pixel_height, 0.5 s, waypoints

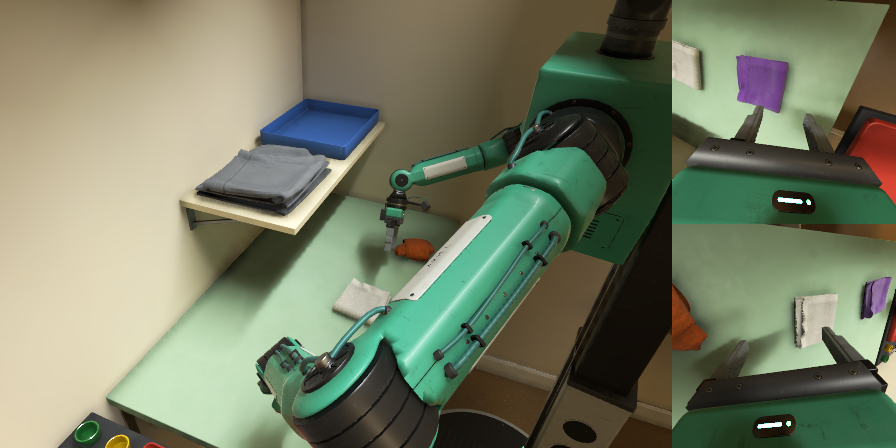R 186 834 1102, -14 86 -49, -26 -51 -82, 108. L -47 793 537, 14 93 35, -34 38 -86, 60. Base. Camera 953, 1 56 83, 100 -2 0

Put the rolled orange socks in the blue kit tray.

R419230112558463491500 L305396160 B500500500
